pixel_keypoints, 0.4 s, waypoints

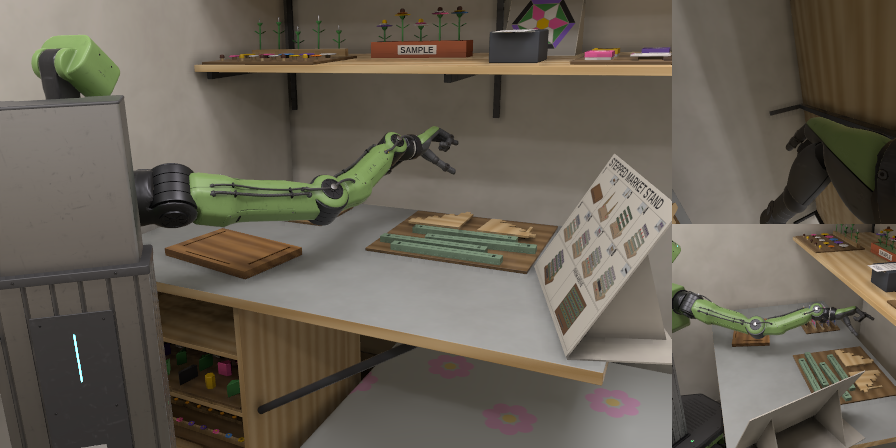R 317 -185 1783, 87 41 29, 18 -80 58, 61, tips 15 -5 124, 15 99 125, 6 44 74, -10 40 66. Base. Camera 559, -3 -95 -30

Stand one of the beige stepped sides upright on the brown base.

R580394513605454494615431505t500500500i500500500m500500500r500500500 B500500500
